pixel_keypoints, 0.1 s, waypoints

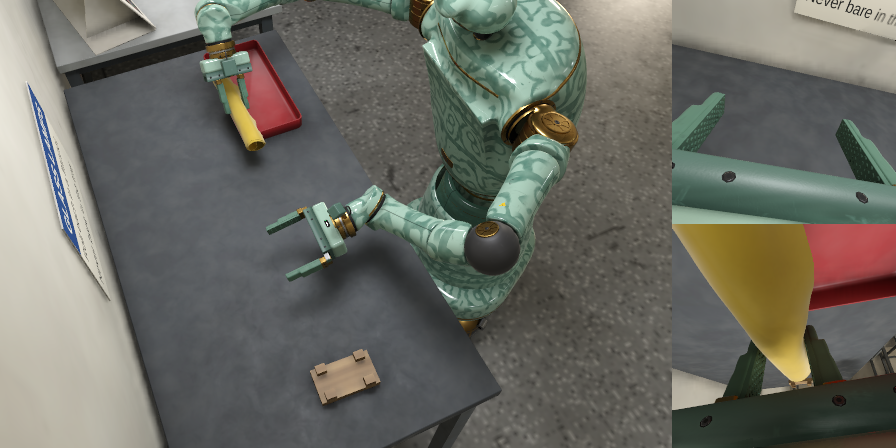R -242 -286 1471, 20 91 36, 91 -31 29, 37. L -109 56 1229, -90 43 -4, -38 -76 52, 110. Base. Camera 1149, 0 -57 -82

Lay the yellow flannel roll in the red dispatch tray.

R383213536388289538407281535 L499502500435503500457578500 B500500500
